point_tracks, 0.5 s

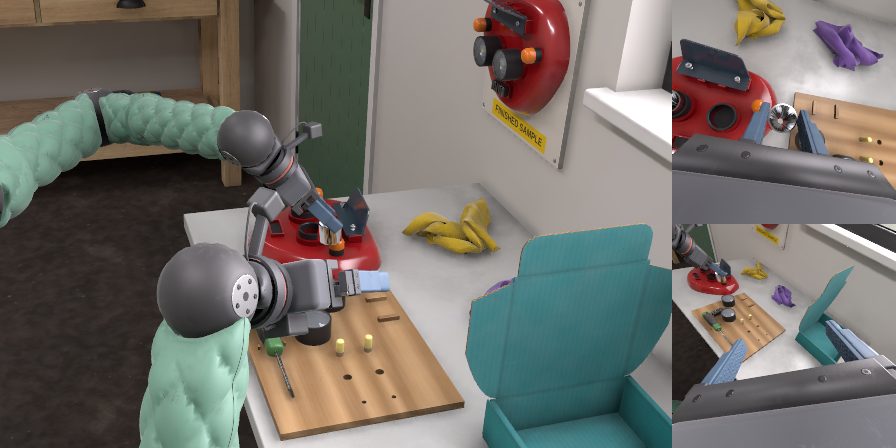R -5 71 967, 52 5 86, 85 -17 -50, 110. L -10 -10 1505, 63 59 51, 26 45 -85, 39. Camera 1608, 4 -88 -47
0: (265.5, 290.3, 0.865)
1: (281.0, 296.6, 1.000)
2: (383.2, 280.3, 0.935)
10: (282.1, 172.6, 1.445)
11: (333.8, 225.2, 1.480)
12: (324.8, 209.2, 1.531)

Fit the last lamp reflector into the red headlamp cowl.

0: (265.1, 290.6, 0.865)
1: (280.6, 296.9, 1.000)
2: (382.8, 280.6, 0.935)
10: (271.8, 163.8, 1.515)
11: (320.3, 207.5, 1.572)
12: (305.6, 195.1, 1.614)
